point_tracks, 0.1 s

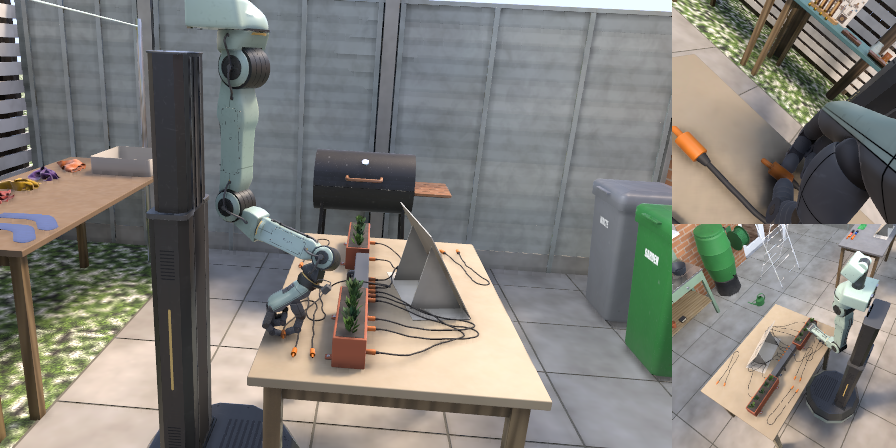R -156 327 1628, -4 97 25, -99 0 -16, 0, tips 23 41 127, 25 69 129, 8 52 83, -13 48 74. Base. Camera 803, 5 -95 -30
0: (282.6, 296.2, 1.598)
1: (285.4, 334.4, 1.629)
2: (278.4, 334.7, 1.626)
3: (0.023, 0.041, 0.127)
4: (0.025, 0.069, 0.129)
5: (0.008, 0.052, 0.083)
6: (-0.013, 0.048, 0.074)
base: (0.000, 0.000, 0.000)

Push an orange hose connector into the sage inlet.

0: (282.7, 292.2, 1.594)
1: (285.4, 330.5, 1.626)
2: (278.6, 330.8, 1.622)
3: (0.024, 0.048, 0.125)
4: (0.026, 0.062, 0.127)
5: (0.008, 0.052, 0.079)
6: (-0.013, 0.049, 0.071)
